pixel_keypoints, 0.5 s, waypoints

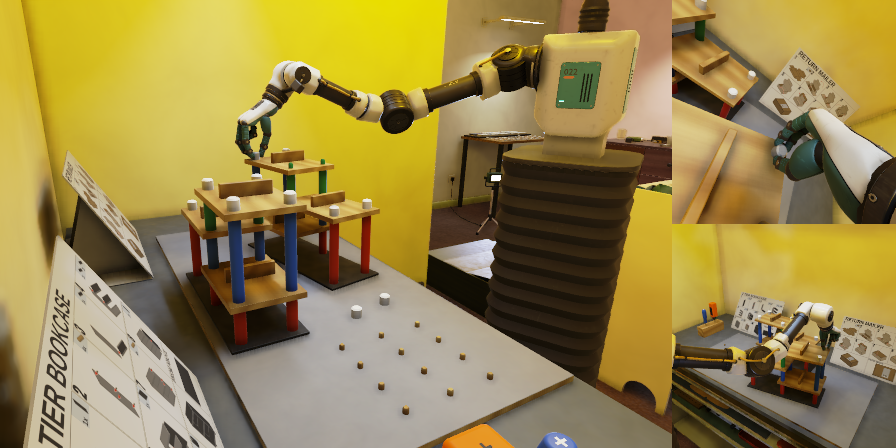R -213 -189 1195, -1 96 29, -88 13 -46, 11, tips 15 33 124, 25 59 126, 5 59 124, -10 41 58, -21 40 52. Base. Camera 450, 1 -96 -30

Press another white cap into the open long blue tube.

R417323500427392502412393498t500494500i500506500m500506500r500500500l500499501 B500500500
